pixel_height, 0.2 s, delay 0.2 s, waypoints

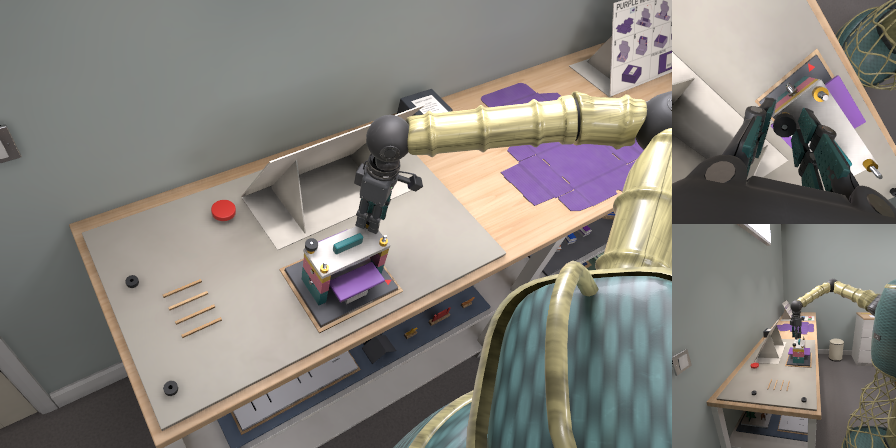R 168 918 764, 0 100 0, -41 0 -91, 33. Base. Camera 1097, 8 78 62, 100 -10 0

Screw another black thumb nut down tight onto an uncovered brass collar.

R371215180500501500500 B500500500
